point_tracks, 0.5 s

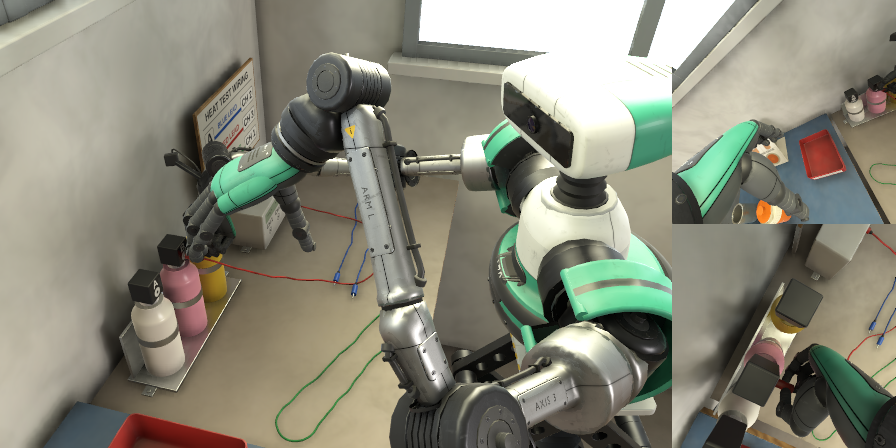R -288 76 1198, -38 92 -13, 20 22 95, 0, tips 14 36 105, 18 57 108, 6 45 63, -10 43 56, -22 42 51. L -91 19 671, 0 80 60, 100 3 -4, 96, tips 15 12 123, 21 -106 124, 4 -106 125, -13 -107 122, -28 -104 102. Base. Camera 989, 0 -80 -60
0: (215.2, 206.1, 1.213)
1: (188.8, 260.0, 1.188)
2: (193.1, 261.6, 1.207)
3: (0.014, 0.036, 0.105)
4: (0.018, 0.057, 0.108)
5: (0.006, 0.045, 0.063)
6: (-0.010, 0.043, 0.056)
7: (-0.022, 0.042, 0.051)
10: (244.1, 146.2, 0.598)
11: (305.7, 241.4, 0.668)
12: (203.0, 238.2, 0.673)
13: (0.015, 0.012, 0.123)
14: (0.021, -0.106, 0.124)
15: (0.004, -0.106, 0.125)
16: (-0.013, -0.107, 0.122)
17: (-0.028, -0.104, 0.102)
base: (0.000, 0.000, 0.000)

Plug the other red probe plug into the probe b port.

0: (209.2, 204.3, 1.209)
1: (182.4, 258.3, 1.185)
2: (186.8, 259.8, 1.204)
3: (0.019, 0.052, 0.096)
4: (0.023, 0.037, 0.096)
5: (0.006, 0.045, 0.062)
7: (-0.021, 0.041, 0.052)
10: (240.7, 147.0, 0.600)
11: (302.8, 241.9, 0.669)
12: (200.4, 238.9, 0.675)
